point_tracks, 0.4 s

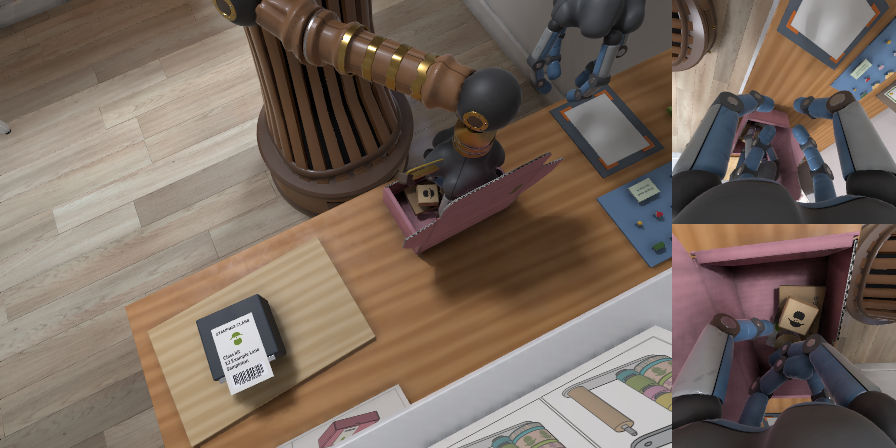R 227 -61 805, 9 36 93, 39 -87 30, 52, tips 0 -35 179, -15 0 151, 0 37 180, 25 0 113. L 403 -251 721, 6 60 80, 98 -17 5, 46, tips 0 32 179, 33 0 179, 0 -33 178, -33 0 179. Base. Camera 1601, -7 -33 -94
0: (462.7, 161.0, 0.694)
1: (444.7, 207.4, 0.794)
2: (455.9, 176.5, 0.816)
3: (0.000, -0.035, 0.179)
4: (-0.015, 0.000, 0.151)
5: (0.000, 0.037, 0.180)
6: (0.025, 0.000, 0.113)
10: (594.0, 11.3, 0.625)
11: (581.8, 77.4, 0.723)
12: (546.0, 83.0, 0.720)
13: (0.000, 0.032, 0.179)
14: (0.033, 0.000, 0.179)
15: (0.000, -0.033, 0.178)
16: (-0.033, 0.000, 0.179)
base: (0.000, 0.000, 0.000)

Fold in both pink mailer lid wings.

0: (455.8, 133.2, 0.645)
1: (438.1, 187.5, 0.743)
2: (455.8, 160.2, 0.763)
3: (0.000, -0.032, 0.177)
4: (-0.017, 0.000, 0.149)
5: (0.000, 0.035, 0.178)
6: (0.026, 0.000, 0.113)
10: (594.0, 11.2, 0.625)
11: (581.7, 77.3, 0.723)
12: (546.1, 82.9, 0.720)
13: (0.000, 0.033, 0.179)
14: (0.034, -0.001, 0.180)
